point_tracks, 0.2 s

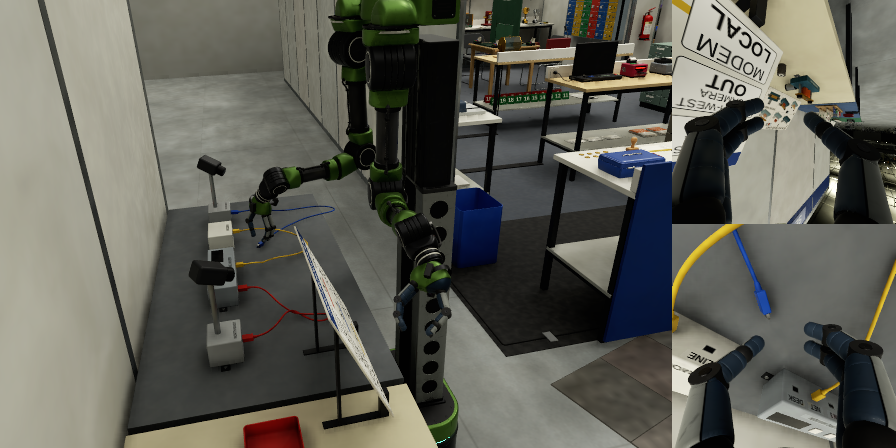R -281 41 1893, -7 93 36, 81 26 -52, 44, tips 0 -31 146, 12 30 147, -12 30 147. L 172 218 1101, -34 84 -42, 90 16 -41, 44, tips 0 31 145, 12 -30 146, -12 -30 147. Base. Camera 899, -3 -91 -42
0: (259.3, 203.3, 1.850)
1: (252.4, 231.8, 1.909)
2: (265.1, 236.5, 1.876)
3: (0.000, -0.031, 0.146)
4: (0.012, 0.030, 0.147)
5: (-0.012, 0.030, 0.147)
10: (430.3, 275.3, 1.151)
11: (430.0, 328.6, 1.088)
12: (401.3, 321.4, 1.114)
13: (0.000, 0.031, 0.145)
14: (0.012, -0.030, 0.146)
15: (-0.012, -0.030, 0.147)
base: (0.000, 0.000, 0.000)

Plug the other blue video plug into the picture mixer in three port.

0: (257.4, 202.5, 1.880)
1: (252.0, 231.2, 1.938)
2: (266.1, 234.3, 1.912)
4: (0.012, 0.030, 0.146)
10: (430.2, 275.4, 1.151)
11: (430.1, 328.7, 1.088)
12: (401.2, 321.5, 1.114)
13: (0.000, 0.032, 0.145)
15: (-0.012, -0.030, 0.146)
